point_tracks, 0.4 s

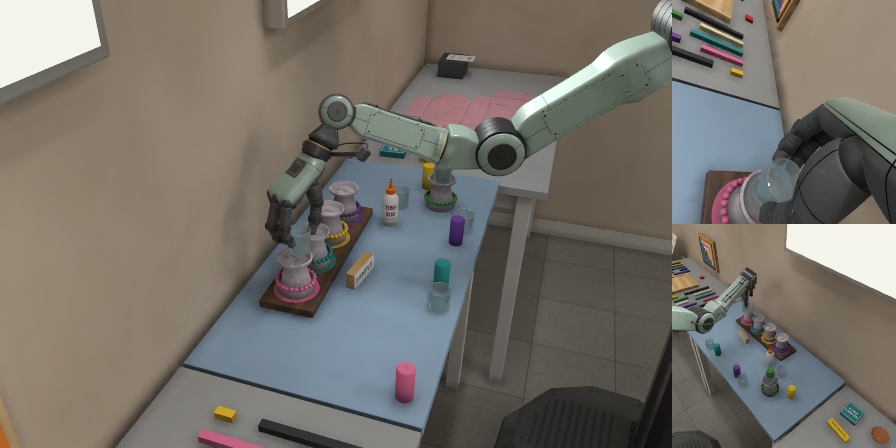R -78 20 1328, 2 85 52, -76 35 -55, 42, tips 20 24 148, 31 85 150, 8 85 150, -13 50 68. Base. Camera 1699, -1 -85 -52
0: (294.9, 181.4, 1.266)
1: (309.6, 227.1, 1.345)
2: (285.8, 237.8, 1.311)
3: (0.020, 0.024, 0.148)
4: (0.031, 0.085, 0.150)
5: (0.008, 0.085, 0.150)
6: (-0.013, 0.050, 0.068)
base: (0.000, 0.000, 0.000)

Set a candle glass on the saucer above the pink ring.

0: (291.1, 184.1, 1.275)
1: (302.5, 230.6, 1.351)
2: (284.5, 238.5, 1.325)
3: (0.021, 0.034, 0.147)
4: (0.030, 0.081, 0.149)
5: (0.008, 0.080, 0.148)
6: (-0.013, 0.051, 0.068)
